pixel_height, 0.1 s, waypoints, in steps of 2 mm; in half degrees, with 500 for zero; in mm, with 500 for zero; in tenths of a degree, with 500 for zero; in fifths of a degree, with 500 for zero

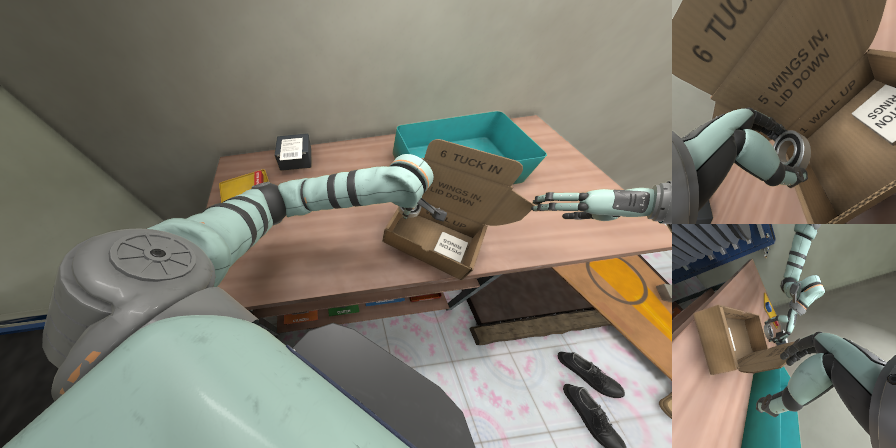R 417 387 279, -20 84 50, -94 -31 16, 60, tips 13 3 104, 18 75 106, 4 76 105. L 162 463 364, 0 100 2, -50 1 -86, 50, tips 12 -10 104, 18 -73 108, 3 -71 105. Base. Head 33 50. Camera 1366, -5 82 57, 100 7 0

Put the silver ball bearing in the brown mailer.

R553210490499501500501t500500500i500501500m500500500 L416214442500503499485t500483498i500503500m501514497 B500500499 E500500
